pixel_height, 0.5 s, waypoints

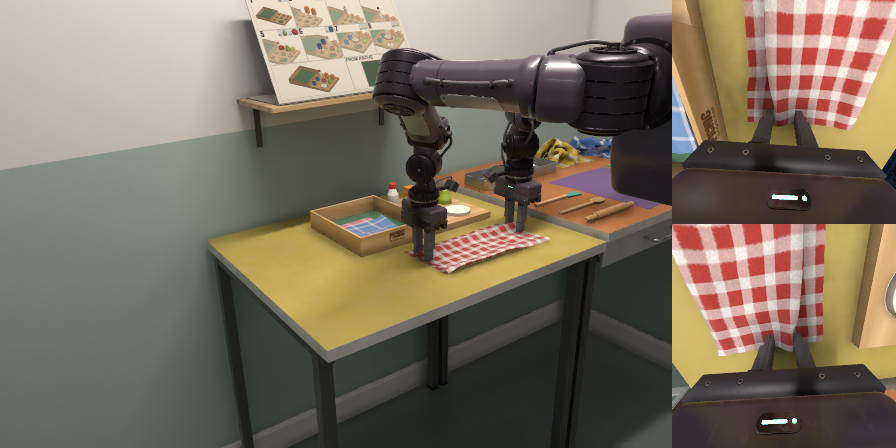R 424 525 1312, -1 100 2, -48 -2 87, 27. L 171 525 1172, -1 100 1, 48 2 -87, 29. Base. Camera 539, -2 35 94, 100 6 0

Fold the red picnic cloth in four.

R515225014500500500485 L423253013500500500482 B500500500
